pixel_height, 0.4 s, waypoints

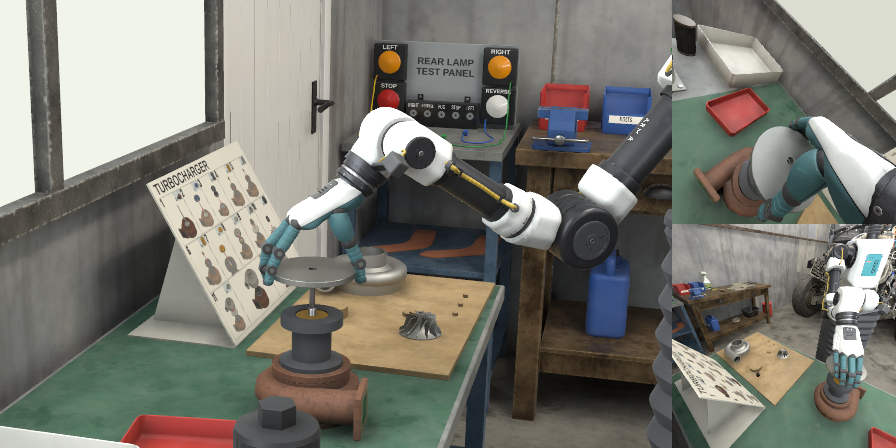R -21 455 1477, -1 100 -7, -98 -3 -20, 96, tips 16 -17 120, 21 112 121, 4 110 123, -12 109 120, -28 104 102. Base. Camera 655, 0 25 97, 100 -2 0

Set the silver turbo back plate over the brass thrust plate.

R313295173500500500500t496514503i498482505m501489502r502494502l500500500 B500500500
